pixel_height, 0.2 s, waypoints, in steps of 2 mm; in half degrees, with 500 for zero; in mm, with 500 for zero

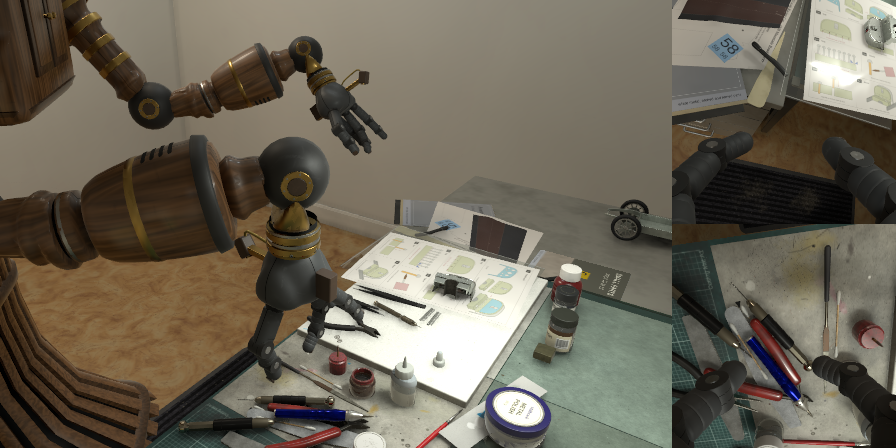R -44 434 559, -1 100 2, 61 -1 80, 46, tips 0 -36 145, 23 102 129, 0 28 147, -23 102 129. L 57 356 1147, 51 73 -45, -44 -23 -87, 49, tips 0 37 145, 23 -102 129, 0 -30 147, -23 -102 129. Camera 1239, 1 42 91, 100 -2 0

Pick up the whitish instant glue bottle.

R315348404500516500483t500508498i500498502m500485496r500498502 L363148443493511486495t500497499i500500500m500504499r500500500
